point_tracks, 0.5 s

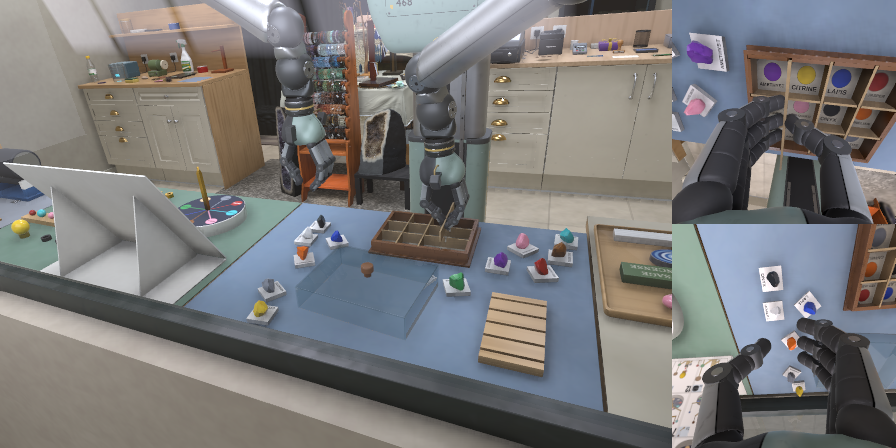R -62 -101 977, 8 89 45, 91 12 -40, 30, tips 0 -24 145, 23 23 147, 0 23 147, -23 23 147. L 239 -13 946, 19 89 41, -89 -2 45, 0, tips 0 9 144, 23 -7 146, 0 -6 146, -23 -6 146. Base. Camera 1310, -9 -89 -45
0: (300.8, 124.7, 0.923)
1: (297.4, 177.1, 0.987)
2: (317.2, 178.8, 0.967)
3: (0.000, -0.024, 0.145)
4: (0.023, 0.023, 0.147)
5: (0.000, 0.023, 0.147)
6: (-0.023, 0.023, 0.147)
10: (440.3, 164.2, 0.898)
11: (440.7, 216.8, 0.951)
12: (450.0, 216.9, 0.942)
13: (0.000, 0.009, 0.144)
14: (0.023, -0.007, 0.146)
15: (0.000, -0.006, 0.146)
16: (-0.023, -0.006, 0.146)
base: (0.000, 0.000, 0.000)

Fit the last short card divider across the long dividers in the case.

0: (301.0, 124.8, 0.923)
1: (297.5, 177.1, 0.987)
2: (317.4, 178.8, 0.967)
4: (0.023, 0.023, 0.146)
5: (0.000, 0.023, 0.146)
6: (-0.023, 0.023, 0.146)
10: (440.6, 167.2, 0.900)
11: (440.7, 219.4, 0.954)
12: (450.2, 219.5, 0.945)
13: (0.000, -0.004, 0.138)
14: (0.023, 0.002, 0.142)
15: (0.000, 0.003, 0.142)
16: (-0.023, 0.001, 0.143)
